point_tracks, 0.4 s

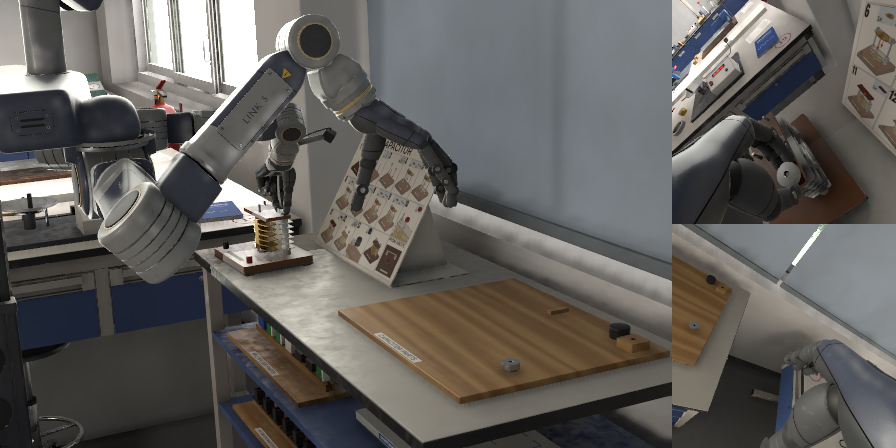R 85 -33 1333, 5 97 24, 99 -8 12, 96, tips 15 -12 123, 21 106 124, 4 106 125, -13 107 122, -28 104 102. L -119 -38 2329, 4 97 24, 37 21 -91, 22, tips 15 -29 124, 23 -66 125, 6 -66 125, -10 -40 65, -21 -39 59. Base. Camera 651, -5 -97 -24
0: (397.3, 105.9, 1.304)
1: (356.3, 201.3, 1.326)
2: (443.9, 194.6, 1.340)
3: (0.015, -0.012, 0.123)
4: (0.021, 0.106, 0.124)
5: (0.004, 0.106, 0.125)
6: (-0.013, 0.107, 0.122)
7: (-0.028, 0.104, 0.102)
10: (280.0, 154.0, 2.301)
11: (285.7, 207.9, 2.310)
12: (279.8, 204.4, 2.348)
13: (0.015, -0.029, 0.124)
14: (0.023, -0.066, 0.125)
15: (0.006, -0.066, 0.125)
16: (-0.010, -0.040, 0.065)
17: (-0.021, -0.039, 0.059)
base: (0.000, 0.000, 0.000)

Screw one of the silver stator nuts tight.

0: (396.6, 105.6, 1.304)
1: (355.7, 201.1, 1.325)
2: (443.3, 194.3, 1.339)
10: (279.3, 153.8, 2.302)
11: (280.0, 207.1, 2.319)
12: (284.8, 204.6, 2.342)
13: (0.016, -0.042, 0.121)
14: (0.023, -0.062, 0.124)
15: (0.006, -0.060, 0.123)
16: (-0.010, -0.040, 0.061)
17: (-0.020, -0.039, 0.055)
